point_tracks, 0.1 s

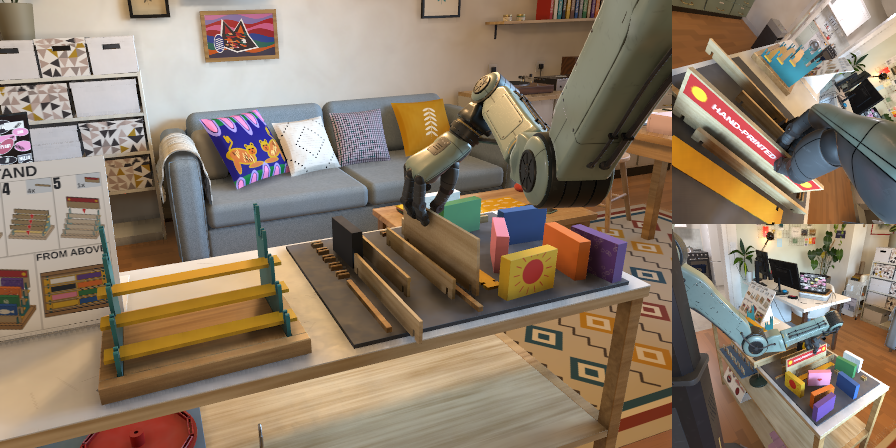R 185 -19 1065, -3 85 53, -94 15 -30, 0, tips 20 48 148, 32 66 150, 9 67 150, -13 48 73. Base. Camera 469, -4 -94 -35
0: (434.1, 159.5, 1.002)
1: (430.7, 212.7, 1.068)
2: (421.9, 214.1, 1.062)
3: (0.020, 0.048, 0.148)
4: (0.032, 0.066, 0.150)
5: (0.009, 0.067, 0.150)
6: (-0.013, 0.048, 0.073)
base: (0.000, 0.000, 0.000)

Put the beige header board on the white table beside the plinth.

0: (434.2, 157.9, 1.000)
1: (430.8, 211.3, 1.067)
2: (422.0, 212.7, 1.061)
3: (0.022, 0.073, 0.137)
4: (0.029, 0.053, 0.144)
5: (0.007, 0.055, 0.143)
6: (-0.013, 0.049, 0.071)
